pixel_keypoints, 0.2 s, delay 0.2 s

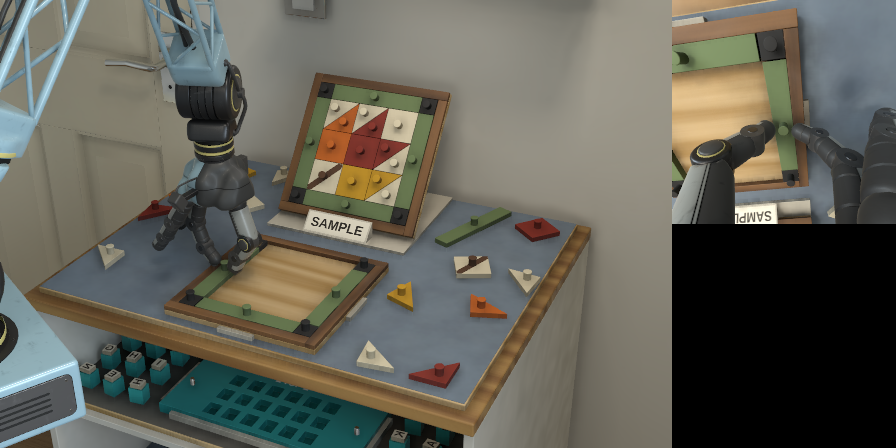R -177 51 1649, 3 88 47, -80 -26 54, 20, tips 0 -23 176, 30 113 167, 0 20 178, -30 123 159. Base. Camera 864, -2 -88 -47

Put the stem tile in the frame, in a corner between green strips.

R386423491402532490381521492t500500500i500512489m500501500r500501499
